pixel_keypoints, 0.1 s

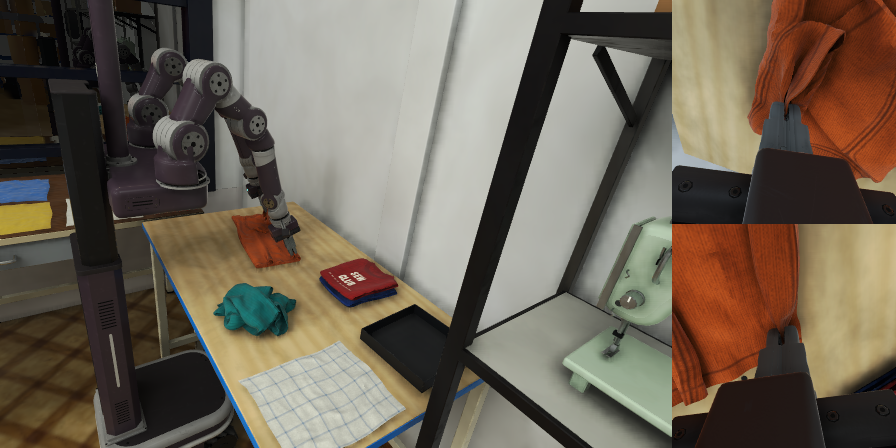R -157 94 1401, 22 81 54, 86 -42 28, 3. L -290 -67 1628, 19 82 54, -87 39 -30, 3. Base. Camera 711, 11 -91 -41

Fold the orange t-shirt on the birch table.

R445498499453540500455538498 L421439500426477500428476498 B500500500
